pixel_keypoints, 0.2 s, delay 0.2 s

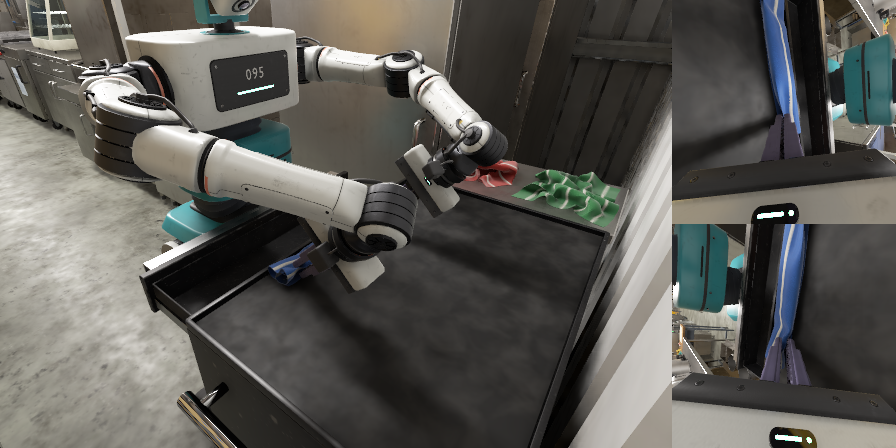R -54 72 636, -43 31 85, 57 82 -1, 10. L 81 -17 783, -64 45 62, -57 -82 1, 3. Base. Camera 1382, 0 -85 -53

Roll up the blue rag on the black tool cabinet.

R502536490469556492477574491 L585444492538481493546498492
